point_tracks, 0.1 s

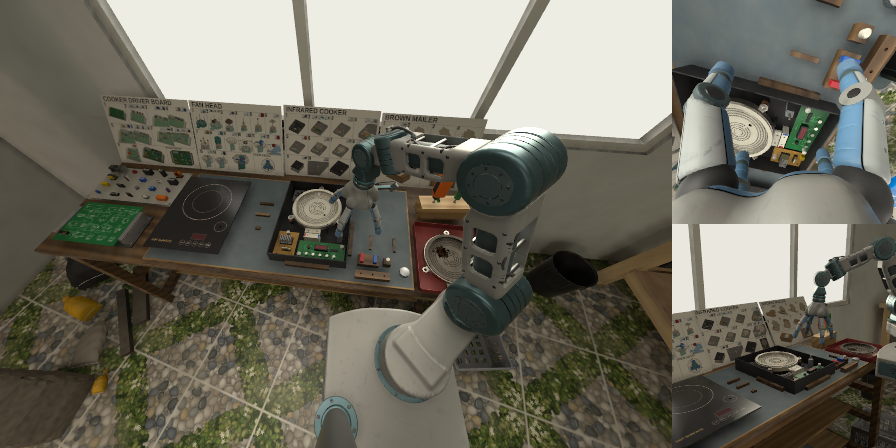R 62 -31 754, -8 53 85, -60 65 -46, 160, tips 0 -91 158, 95 0 157, 0 90 159, -95 0 157. Base. Head 3 55. Camera 762, 0 -57 -82
0: (359.8, 190.7, 0.653)
1: (367.9, 197.9, 0.796)
2: (337.5, 231.7, 0.712)
3: (0.000, -0.091, 0.158)
4: (0.095, 0.000, 0.157)
5: (0.000, 0.090, 0.159)
6: (-0.095, 0.000, 0.157)
base: (0.000, 0.000, 0.000)
head: (0.054, 0.961)

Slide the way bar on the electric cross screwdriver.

0: (359.8, 190.7, 0.653)
1: (367.9, 197.8, 0.796)
2: (337.5, 231.7, 0.712)
3: (0.000, -0.093, 0.158)
4: (0.093, 0.000, 0.157)
5: (0.000, 0.092, 0.158)
6: (-0.094, 0.000, 0.158)
head: (0.053, 0.959)
